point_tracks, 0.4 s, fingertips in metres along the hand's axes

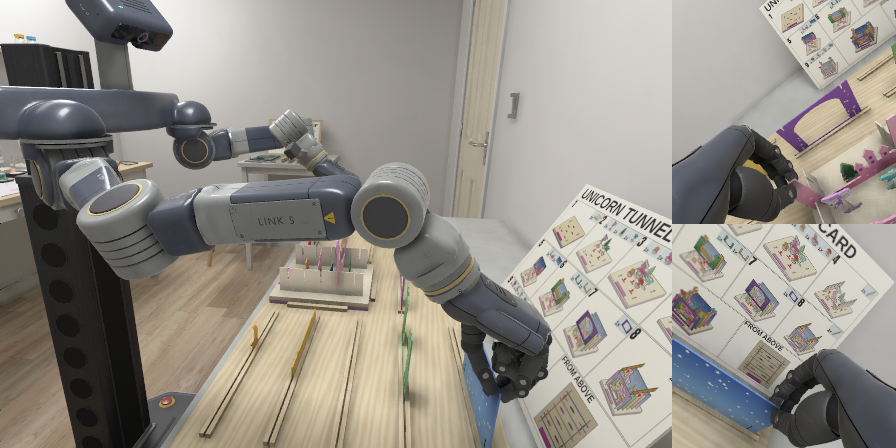R 177 174 433, 4 96 29, 99 0 -15, 0, tips 15 39 124, 24 52 125, 6 52 125, -9 39 58, -21 40 52. L 23 -13 911, 9 96 27, -99 5 15, 0, tips 15 -40 124, 23 -53 125, 7 -53 125, -10 -43 56, -22 -42 51. Base. Camera 1197, 1 -96 -29
0: (505.9, 282.4, 0.399)
1: (487.7, 382.8, 0.435)
2: (507.0, 383.9, 0.432)
3 thumb: (0.015, 0.039, 0.124)
4 index: (0.024, 0.052, 0.125)
5 middle: (0.006, 0.052, 0.125)
6 ring: (-0.009, 0.039, 0.058)
7 little: (-0.021, 0.040, 0.052)
10: (340.6, 164.9, 0.879)
11: (340.6, 217.4, 0.913)
12: (349.3, 217.0, 0.910)
13 thumb: (0.015, -0.040, 0.124)
14 index: (0.023, -0.053, 0.125)
15 middle: (0.007, -0.053, 0.125)
16 ring: (-0.010, -0.043, 0.056)
17 little: (-0.022, -0.042, 0.051)
base: (0.000, 0.000, 0.000)

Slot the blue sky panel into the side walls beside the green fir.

0: (505.8, 282.3, 0.399)
1: (487.6, 382.6, 0.435)
2: (506.9, 383.7, 0.432)
3 thumb: (0.016, 0.050, 0.120)
4 index: (0.023, 0.047, 0.123)
5 middle: (0.006, 0.047, 0.123)
6 ring: (-0.010, 0.042, 0.056)
7 little: (-0.021, 0.041, 0.052)
10: (340.8, 167.3, 0.881)
11: (340.7, 219.7, 0.915)
12: (349.4, 219.3, 0.912)
13 thumb: (0.015, -0.051, 0.120)
14 index: (0.022, -0.048, 0.123)
15 middle: (0.006, -0.048, 0.123)
16 ring: (-0.010, -0.042, 0.056)
17 little: (-0.021, -0.041, 0.051)
